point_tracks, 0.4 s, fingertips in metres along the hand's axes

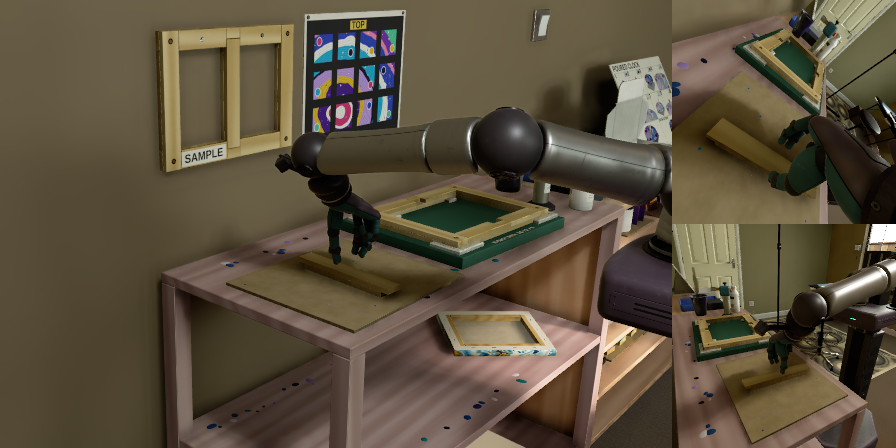R 23 54 1536, -3 95 31, 68 -21 70, 43, tips 16 18 125, 24 76 125, 7 76 125, -10 40 66, -21 39 60. Base. Camera 584, 3 -95 -31
0: (349.8, 189.6, 1.498)
1: (335.8, 255.9, 1.514)
2: (358.6, 248.0, 1.558)
3 thumb: (0.016, 0.018, 0.125)
4 index: (0.024, 0.076, 0.125)
5 middle: (0.007, 0.076, 0.125)
6 ring: (-0.010, 0.040, 0.066)
7 little: (-0.021, 0.039, 0.060)
base: (0.000, 0.000, 0.000)

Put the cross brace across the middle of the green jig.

0: (350.3, 194.1, 1.502)
1: (336.4, 260.1, 1.518)
2: (359.0, 252.2, 1.562)
6 ring: (-0.010, 0.040, 0.065)
